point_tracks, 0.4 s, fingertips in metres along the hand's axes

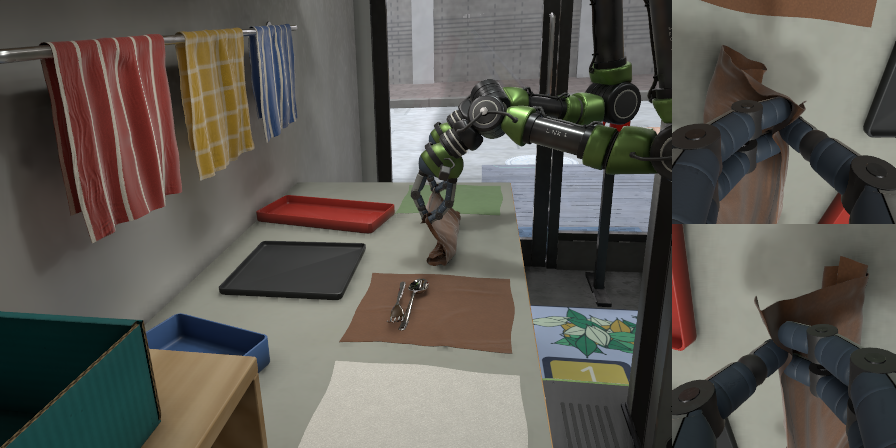R 248 -97 1436, -17 91 38, 95 25 -19, 0, tips 0 -6 146, 12 5 147, -12 6 148. L 197 -21 1241, -17 91 38, -97 -22 9, 0, tips 0 6 147, 12 -5 148, -12 -6 147. Base. Camera 515, -6 -94 -33
0: (447.9, 136.3, 1.390)
1: (432.1, 182.6, 1.437)
2: (440.1, 184.5, 1.434)
3 thumb: (0.000, -0.006, 0.146)
4 index: (0.012, 0.005, 0.147)
5 middle: (-0.012, 0.006, 0.148)
10: (441.0, 159.1, 1.195)
11: (423.1, 211.9, 1.242)
12: (432.4, 213.9, 1.240)
13 thumb: (0.000, 0.006, 0.147)
14 index: (0.012, -0.005, 0.148)
15 middle: (-0.012, -0.006, 0.147)
base: (0.000, 0.000, 0.000)

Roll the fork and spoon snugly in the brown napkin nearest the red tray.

0: (438.0, 142.5, 1.401)
1: (423.5, 188.5, 1.448)
2: (431.6, 190.3, 1.444)
3 thumb: (0.000, 0.010, 0.138)
4 index: (0.012, -0.007, 0.142)
5 middle: (-0.012, -0.008, 0.141)
10: (429.4, 166.0, 1.206)
11: (413.3, 218.7, 1.251)
12: (422.9, 220.5, 1.249)
13 thumb: (0.000, -0.011, 0.138)
14 index: (0.012, 0.009, 0.141)
15 middle: (-0.012, 0.005, 0.142)
